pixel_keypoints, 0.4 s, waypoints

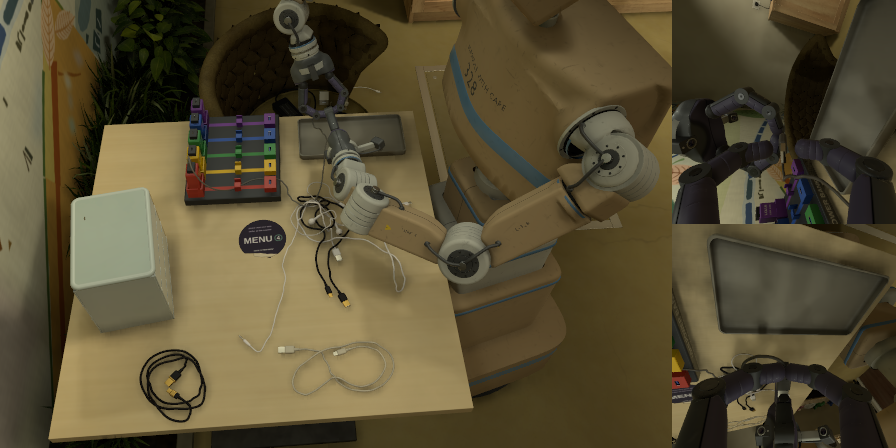R -14 -239 1406, 33 80 51, 94 -35 -5, 0, tips 0 -7 131, 0 8 132. L -9 -225 1391, -20 -66 73, 25 68 68, 19, tips 0 18 130, 0 -18 131. Base. Camera 1124, 1 -57 -82

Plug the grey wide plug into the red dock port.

R474265500488342500498335500t500523478i500465465 L505391502496352501493335504t500500500i500500500 B500500500
